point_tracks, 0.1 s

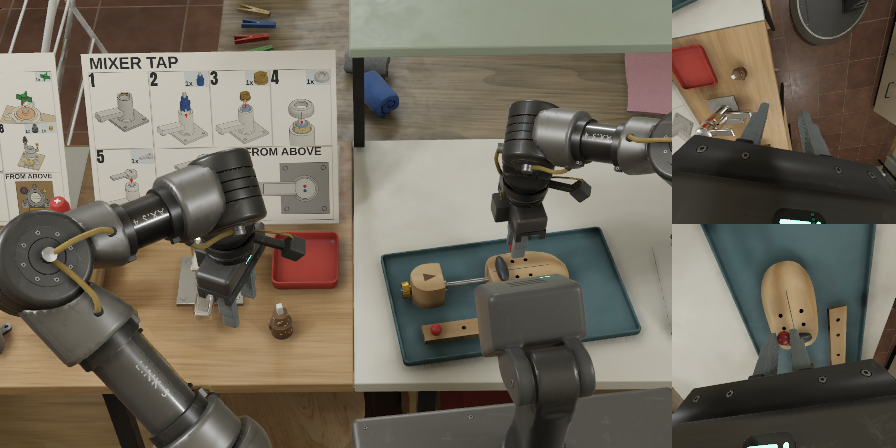R 287 33 1711, 3 66 75, 14 75 -65, 17. L -131 108 1454, 3 66 75, -38 70 -60, 42. Base. Camera 1409, -3 -65 -76
0: (522.8, 192.5, 1.620)
1: (512.2, 234.7, 1.723)
2: (518.0, 252.2, 1.699)
10: (229.1, 246.3, 1.363)
11: (228.5, 320.5, 1.435)
12: (248.5, 286.1, 1.472)
base: (0.000, 0.000, 0.000)

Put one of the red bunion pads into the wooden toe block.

0: (521.8, 198.5, 1.630)
1: (511.9, 244.0, 1.727)
2: (515.1, 253.5, 1.714)
10: (229.4, 246.1, 1.363)
11: (228.7, 320.3, 1.435)
12: (248.7, 286.0, 1.472)
